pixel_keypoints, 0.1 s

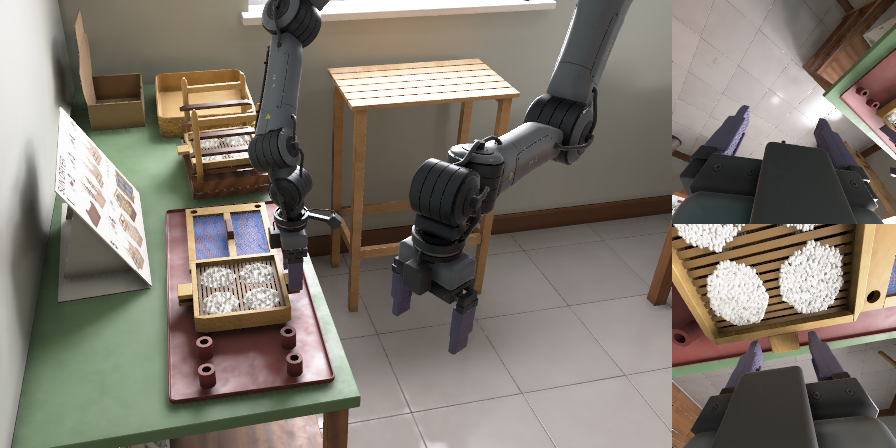R -91 105 1489, -1 84 54, -20 -53 83, 66. L 129 137 983, -2 85 53, -67 -41 62, 94. Base. Camera 947, 2 -85 -53

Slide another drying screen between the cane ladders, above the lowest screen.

R454508504458597504452561504 L599539500 B500500500
